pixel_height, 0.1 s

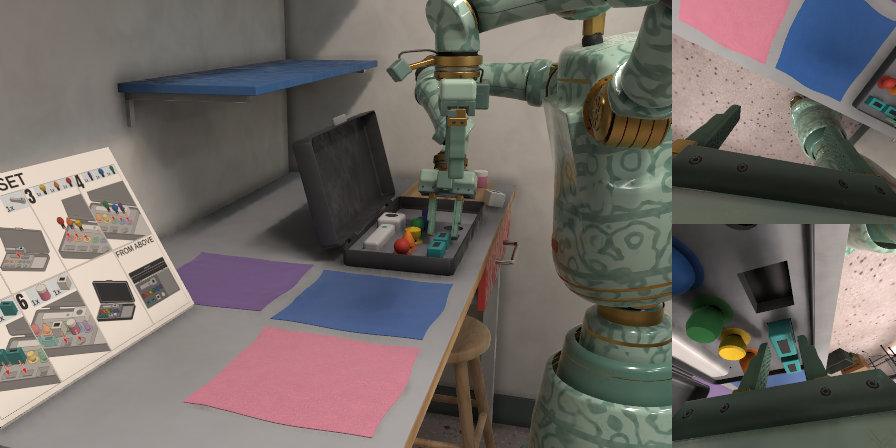R 210 414 1405, -14 90 -41, 95 1 -31, 37. L 169 203 1044, 0 100 0, 11 0 99, 110. Base. Camera 469, 0 27 96, 100 1 0

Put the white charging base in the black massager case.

R443218081500500500500 L453161267 B500500500
